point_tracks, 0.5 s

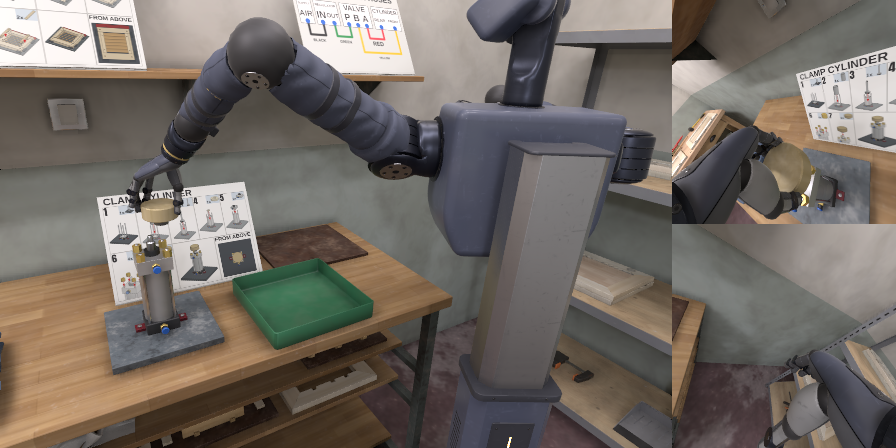R 422 -195 1298, -4 93 37, 5 -37 93, 96, tips 15 -12 123, 21 106 124, 4 106 125, -13 107 122, -28 104 102. L -392 -39 953, -3 93 36, 97 12 -21, 68, tips 14 -13 125, 21 -96 127, 3 -96 125, -12 -92 121, -27 -94 108. Camera 647, 4 -93 -37
0: (477.5, 120.5, 1.254)
1: (476.2, 164.5, 1.245)
2: (466.6, 155.9, 1.352)
3: (0.015, -0.012, 0.123)
4: (0.021, 0.106, 0.124)
5: (0.004, 0.106, 0.125)
6: (-0.013, 0.107, 0.122)
7: (-0.028, 0.104, 0.102)
10: (156.0, 153.6, 0.910)
11: (179.6, 208.1, 0.944)
12: (145.4, 203.9, 0.962)
13: (0.014, -0.013, 0.125)
14: (0.021, -0.096, 0.127)
15: (0.003, -0.096, 0.125)
16: (-0.012, -0.092, 0.121)
17: (-0.027, -0.094, 0.108)

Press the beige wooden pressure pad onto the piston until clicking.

0: (477.5, 120.5, 1.255)
1: (476.1, 164.5, 1.245)
2: (466.6, 155.9, 1.353)
10: (140.3, 161.2, 0.890)
11: (162.5, 216.0, 0.927)
12: (132.6, 212.7, 0.939)
13: (0.018, -0.060, 0.109)
14: (0.020, -0.072, 0.128)
15: (0.004, -0.074, 0.123)
